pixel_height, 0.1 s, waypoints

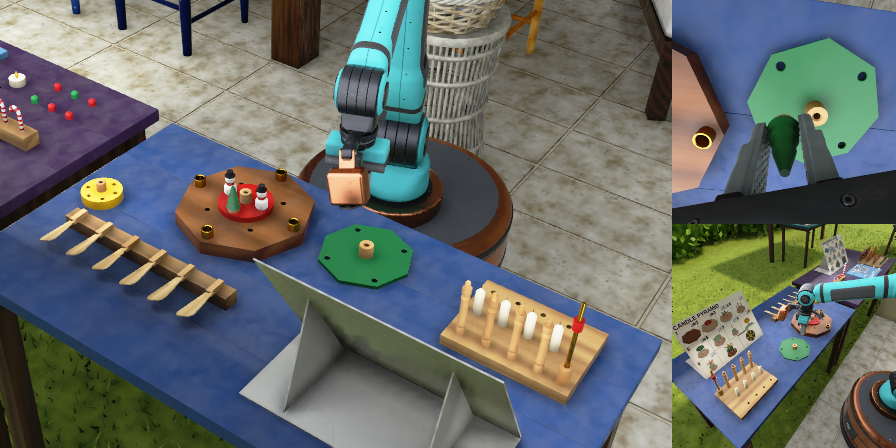R 86 1109 1496, 1 100 0, 97 -1 -24, 25. Camera 1230, 3 62 78, 100 -5 0

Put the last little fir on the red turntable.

R289170121500517501476
